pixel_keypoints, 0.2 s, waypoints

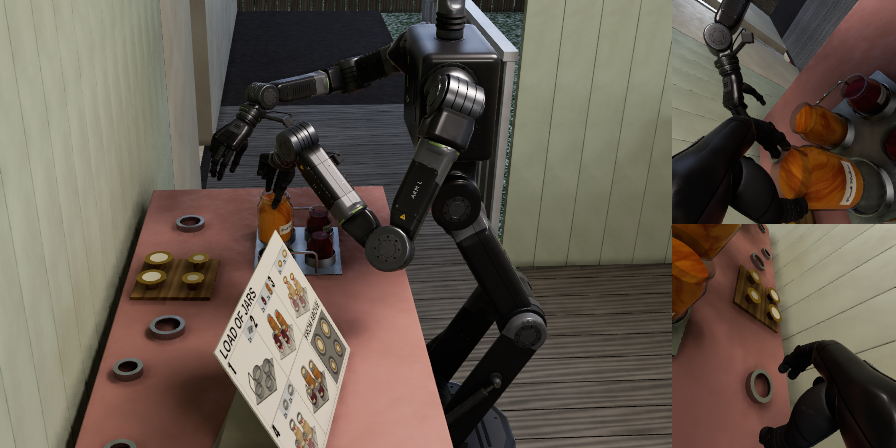R -289 -138 2294, -34 86 38, -38 25 -89, 66, tips 15 6 125, 24 87 126, 6 88 126, -10 40 66, -22 39 59. L -145 -68 2046, -32 82 47, 13 53 -84, 58, tips 16 -10 125, 24 -83 125, 6 -82 125, -10 -43 56, -22 -42 51. Base. Camera 1026, 1 -90 -44

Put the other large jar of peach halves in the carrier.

R403359500396415498382425501t500498500i500501500m500501500l500500500 L456403504440479507439458501t501462490i498518498m500519495r500499500l500500500 B500500500
